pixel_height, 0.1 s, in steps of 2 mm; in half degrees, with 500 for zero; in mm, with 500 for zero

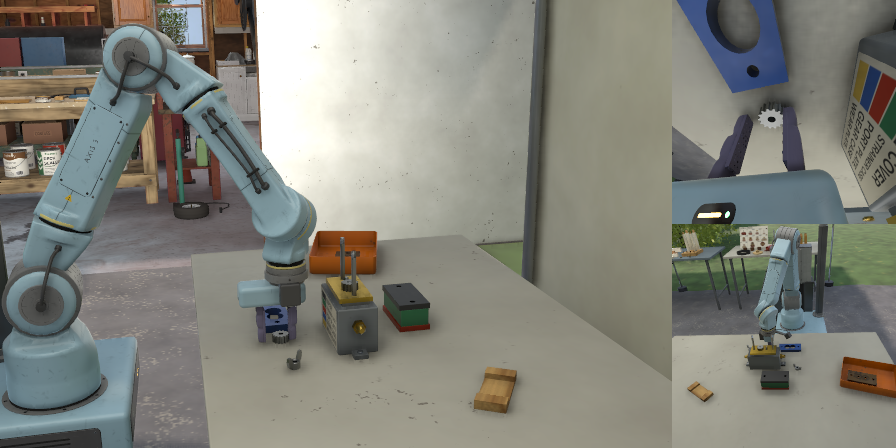R -85 475 1138, 0 100 1, 98 0 21, 37. Camera 1292, 0 25 97, 100 2 0

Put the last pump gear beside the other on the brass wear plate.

R287330408500501500500
